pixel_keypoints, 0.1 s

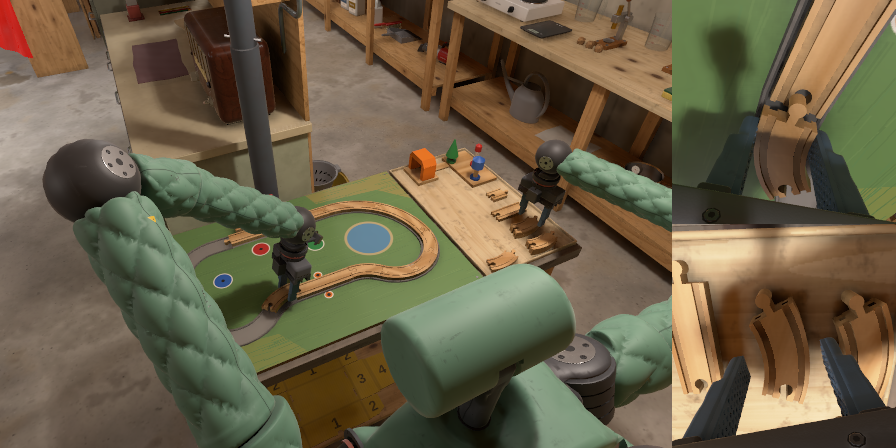R 572 -23 1340, 2 73 68, 59 54 -60, 56. L -125 170 1178, -17 80 57, 57 55 -61, 39. Base. Camera 965, -2 -73 -68

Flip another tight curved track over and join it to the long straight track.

R705438500 L457543499456605502447588495 B500500500
